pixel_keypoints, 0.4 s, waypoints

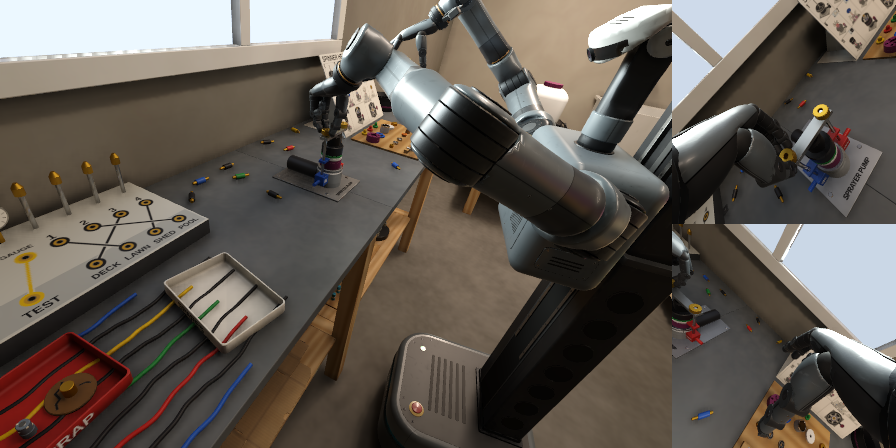R 205 -470 981, -13 81 57, -94 -28 18, 96, tips 17 -13 122, 29 106 123, 6 107 125, -18 107 121. L -21 -238 807, -15 80 59, 63 53 -57, 17, tips 17 -27 124, 25 -61 125, 6 -61 125, -13 -42 56. Base. Camera 442, 13 -81 -57

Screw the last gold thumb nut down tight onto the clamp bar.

R577196500t500500500 L497278497492358501489353495t500486496i500507497m500506497r500500500 B500500501
